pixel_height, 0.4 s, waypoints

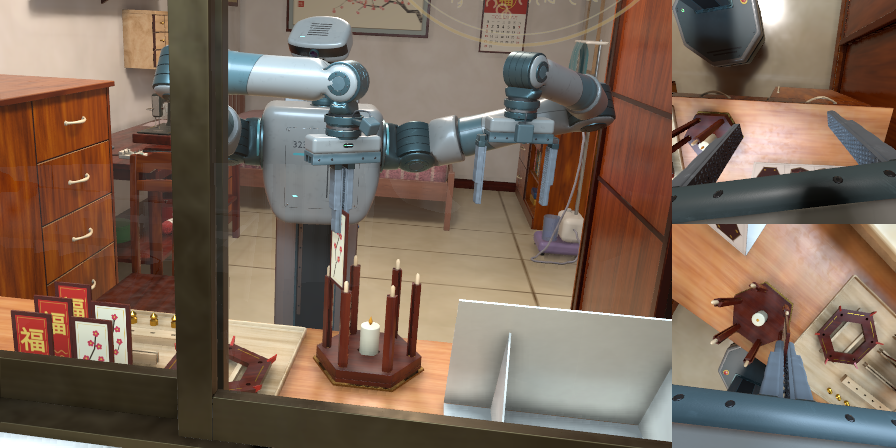R 22 357 1210, 1 100 0, -93 1 -37, 3. L 375 333 1377, 0 100 0, 100 0 5, 128. Base. Camera 655, 1 28 96, 100 -4 0

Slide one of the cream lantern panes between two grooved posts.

R337267214500500500497 L510197322 B500500500
